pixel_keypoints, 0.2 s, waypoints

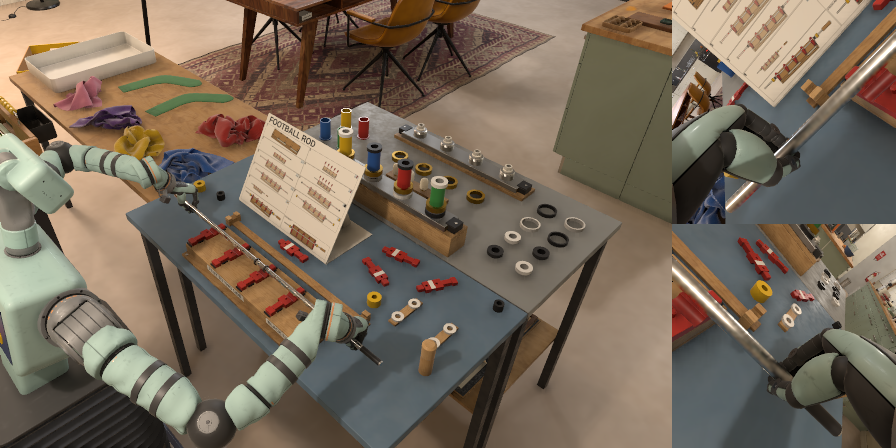R 42 281 1285, 0 77 64, 73 -44 52, 0, tips 14 36 103, 18 43 104, 6 39 103. L -439 -43 1679, 0 77 64, -72 44 -53, 0, tips 14 -36 102, 18 -42 104, 6 -38 103. Base. Camera 1089, 0 -77 -64

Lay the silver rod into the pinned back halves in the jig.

R517631505513687505519680505t504527484i498481489m499495497 L348433503352483503358479503t503476487i498518490m499506496 B500500500
